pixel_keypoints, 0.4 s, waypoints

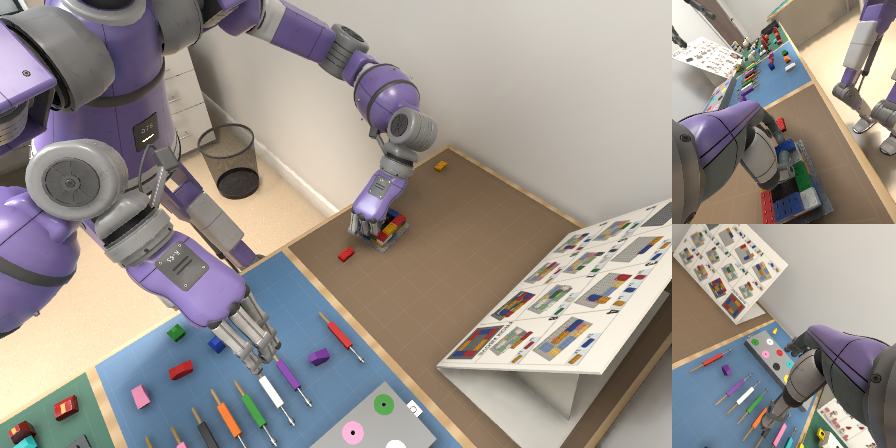R -124 116 478, 4 66 75, 85 37 -37, 96, tips 15 -12 123, 21 106 124, 4 106 125, -13 107 122. L 66 13 835, 3 67 75, 64 -58 49, 4, tips 18 -33 106, 19 -60 108, 7 -45 63, -10 -43 56. Base. Camera 655, -4 -66 -75

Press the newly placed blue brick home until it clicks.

R366555500 L533442496533502495528509499t500493497i501508496m500500500r500500500 B500500500
